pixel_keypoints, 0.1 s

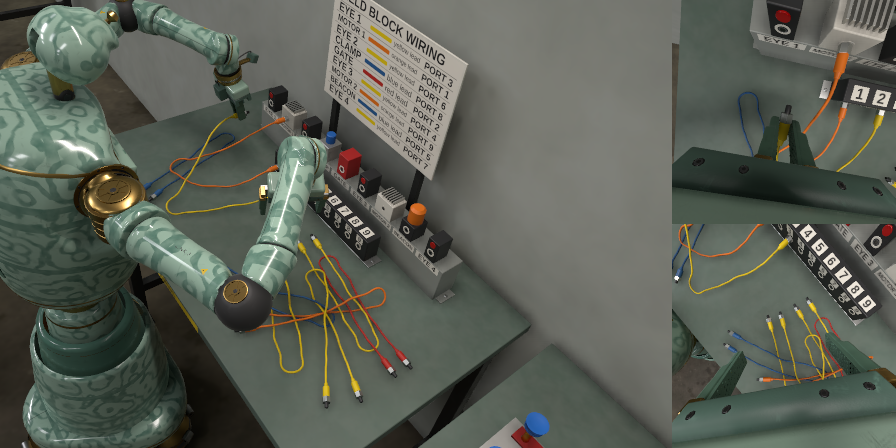R -97 -36 1232, -17 40 90, 98 -4 20, 110. L -265 -305 1568, 6 58 81, 58 64 -50, 15. Base. Camera 1937, 12 -69 -71

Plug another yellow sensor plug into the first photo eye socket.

R460435500 L405275527414327529411322524 B500500500
